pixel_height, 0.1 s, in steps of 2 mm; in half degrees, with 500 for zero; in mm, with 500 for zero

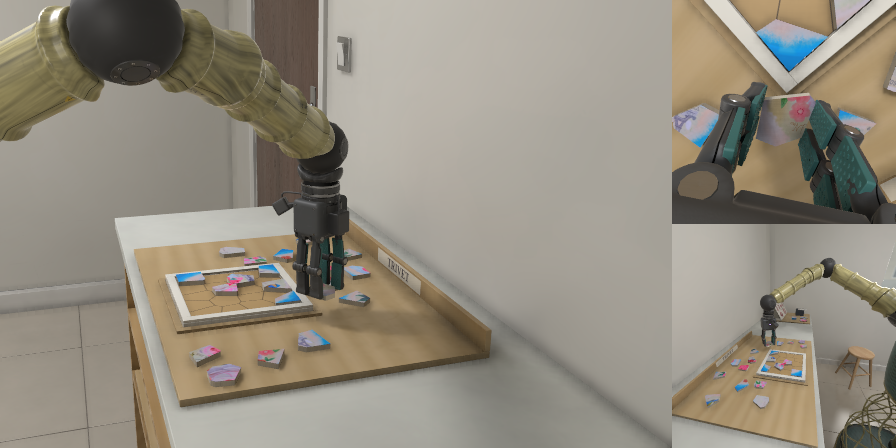R -19 466 1193, 1 100 0, 62 0 79, 43. Camera 1342, 0 29 96, 100 -2 0

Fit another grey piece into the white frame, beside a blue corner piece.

R288281435500447501496
